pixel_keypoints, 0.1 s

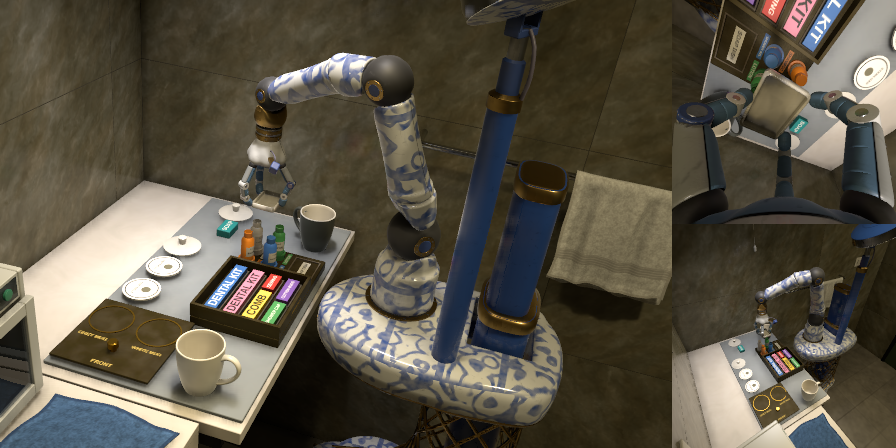R -172 -65 1670, -13 87 47, -96 -23 16, 67, tips 0 -47 147, 34 21 146, -32 19 146. Base. Camera 1798, 11 -87 -48

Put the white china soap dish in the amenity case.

R454395493463470494434461492t500515498i496489498m501492499 B500500500
